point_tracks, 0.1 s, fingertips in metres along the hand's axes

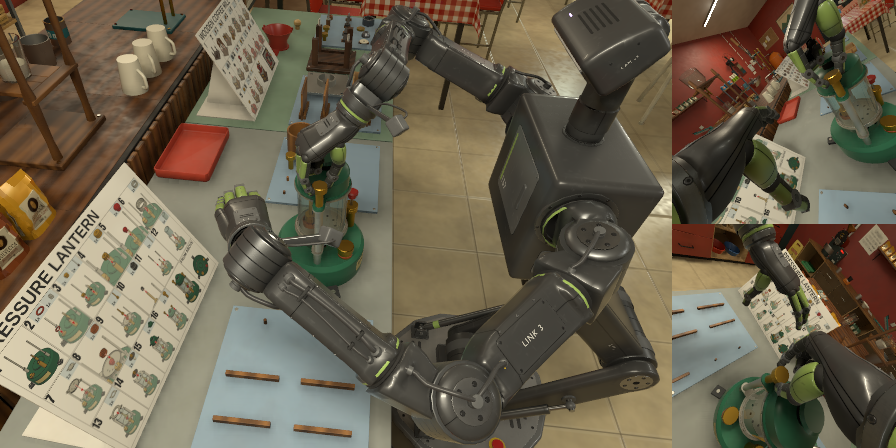R -31 -69 821, -7 70 71, -94 20 -29, 10, tips 9 28 124, 20 63 125, 6 45 69, -10 42 62, -22 41 56. L -136 22 766, -15 39 91, 26 90 -35, 96, tips 15 24 116, 21 -118 117, 4 -118 118, -12 -119 114, -28 -114 95. Base. Camera 808, 5 -71 -71
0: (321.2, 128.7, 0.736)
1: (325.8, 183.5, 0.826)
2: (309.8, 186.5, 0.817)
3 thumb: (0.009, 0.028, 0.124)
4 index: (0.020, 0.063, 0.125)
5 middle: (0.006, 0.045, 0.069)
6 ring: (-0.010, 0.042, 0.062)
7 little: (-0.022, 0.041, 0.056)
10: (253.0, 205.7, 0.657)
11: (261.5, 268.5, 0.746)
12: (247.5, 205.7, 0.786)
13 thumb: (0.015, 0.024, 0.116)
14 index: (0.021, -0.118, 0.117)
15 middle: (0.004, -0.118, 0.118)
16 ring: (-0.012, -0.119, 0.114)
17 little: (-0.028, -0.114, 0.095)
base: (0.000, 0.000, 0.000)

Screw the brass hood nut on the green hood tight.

0: (321.5, 128.7, 0.736)
1: (323.4, 184.0, 0.824)
2: (312.9, 186.0, 0.818)
3 thumb: (0.019, 0.041, 0.121)
4 index: (0.017, 0.051, 0.121)
7 little: (-0.021, 0.041, 0.055)
10: (253.0, 205.7, 0.657)
11: (261.5, 268.5, 0.746)
12: (247.5, 205.8, 0.786)
13 thumb: (0.016, 0.024, 0.116)
14 index: (0.021, -0.118, 0.116)
17 little: (-0.028, -0.116, 0.093)
